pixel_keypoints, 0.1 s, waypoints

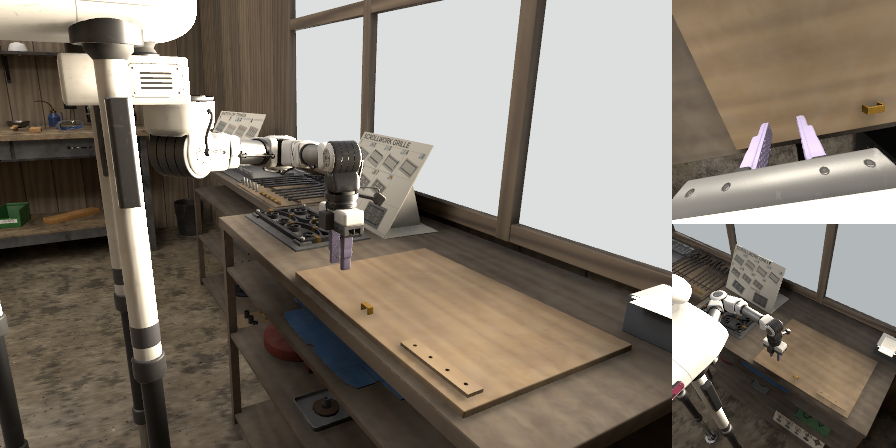R 8 79 1040, -2 96 28, 49 25 -83, 36. Base. Camera 434, 1 -96 -28

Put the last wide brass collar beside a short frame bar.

R523491411514570415528585412 B500500500
